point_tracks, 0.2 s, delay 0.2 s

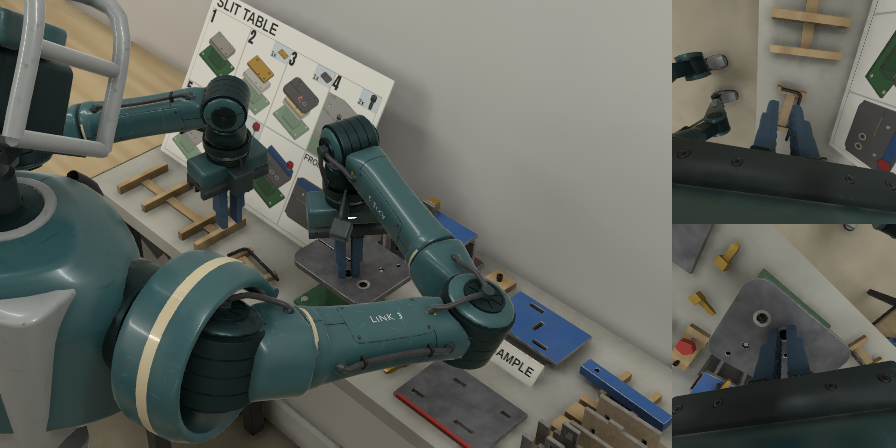R 17 60 1470, 0 79 62, -99 6 -8, 8. L -161 -12 1587, -5 74 67, 80 -37 47, 14. Base. Camera 1070, 0 -78 -62
0: (347.8, 197.5, 1.396)
1: (357.3, 265.8, 1.471)
2: (337.3, 267.1, 1.469)
10: (226.6, 152.8, 1.506)
11: (237.5, 211.2, 1.595)
12: (218.4, 219.5, 1.579)
base: (0.000, 0.000, 0.000)

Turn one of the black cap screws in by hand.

0: (348.4, 197.8, 1.397)
1: (354.0, 271.0, 1.464)
2: (340.7, 261.3, 1.480)
10: (226.6, 152.7, 1.507)
11: (237.6, 211.1, 1.596)
12: (218.4, 219.4, 1.580)
